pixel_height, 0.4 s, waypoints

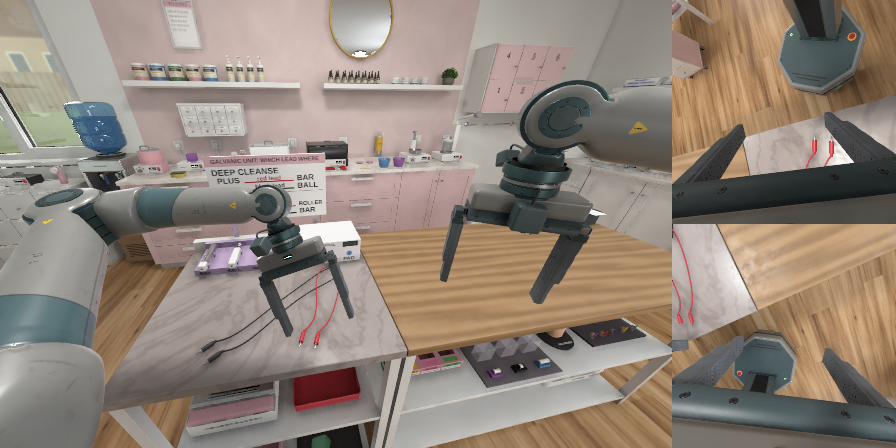R 264 270 296, 0 100 0, 93 0 -37, 128. L -38 396 323, 35 88 -33, -93 35 -4, 128. Base. Camera 548, 0 46 89, 100 0 0

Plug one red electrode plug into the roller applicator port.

R488282278500500500500 L298304122541511539500 B500500500
